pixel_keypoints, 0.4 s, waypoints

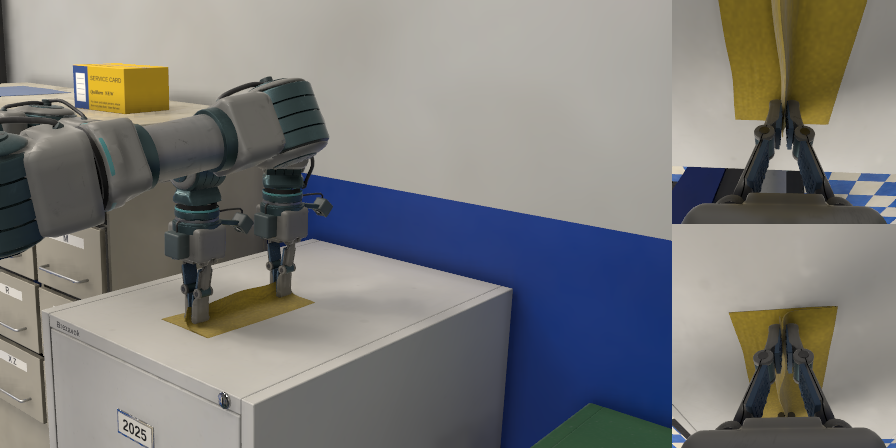R -90 101 1350, -4 97 25, 75 19 -63, 3. L -205 129 1226, -4 97 24, 75 19 -63, 3. Base. Camera 443, 3 -97 -24

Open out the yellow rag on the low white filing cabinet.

R493384428484499432498504429 L408400422414533422400527426 B500500500
